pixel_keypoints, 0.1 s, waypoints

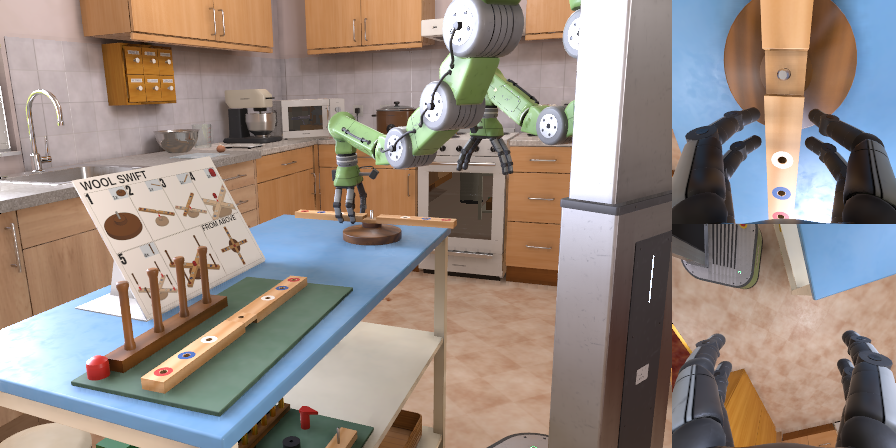R 447 -169 1696, 0 98 22, -76 -14 64, 126, tips 18 -74 147, 18 74 147, -18 74 147, -18 -74 147. L 46 -26 1637, 9 95 29, -41 30 -86, 53, tips 18 35 146, 18 -35 146, -18 -35 146, -18 34 146. Base. Camera 1209, -3 -97 -22

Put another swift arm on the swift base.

R649355500669418500625412500 L511415496509482495519469500t500500501i500500500m500500500r500501501 B500500500
